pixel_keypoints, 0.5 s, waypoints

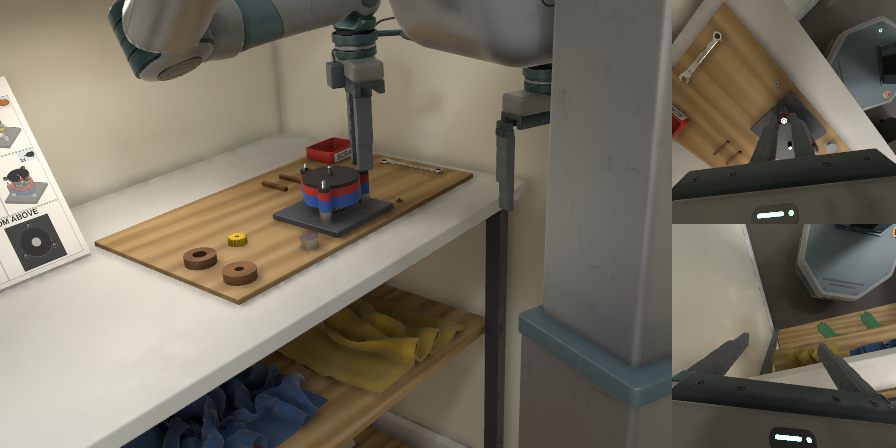R 325 -50 1230, 7 92 39, -89 23 -39, 128. L 42 -103 1241, 7 92 39, 26 36 -90, 22. Base. Camera 486, -7 -92 -39

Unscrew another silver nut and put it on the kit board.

R706341500739437500666466500 L520293500523409502525398499 B500500500
